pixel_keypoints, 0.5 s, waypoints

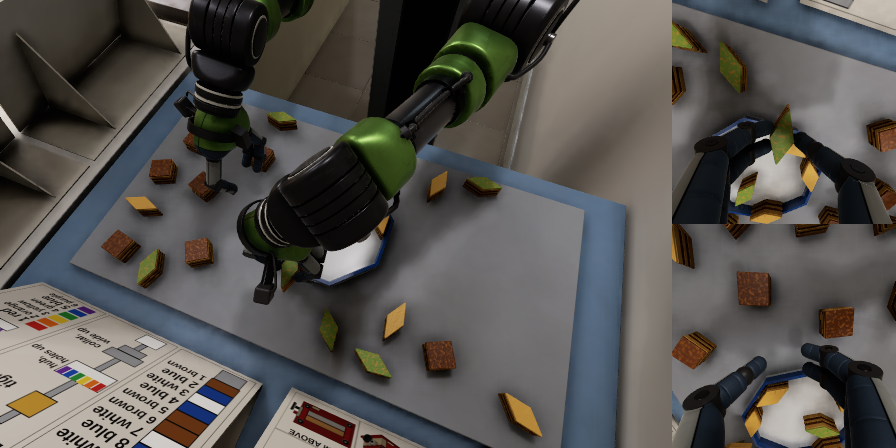R -161 -84 598, 1 44 90, 50 -78 38, 38, tips 0 -28 146, 12 27 147, -12 27 147. L -70 62 521, 0 45 89, -98 -19 9, 21, tips 0 19 145, 12 -19 146, -12 -19 146. Base. Camera 587, 0 -44 -90

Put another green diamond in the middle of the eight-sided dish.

R280374483304461487335427485t500500500i500500500m500500500 L466438582464491571481508562t500498499i500501500m500501499 B500500500
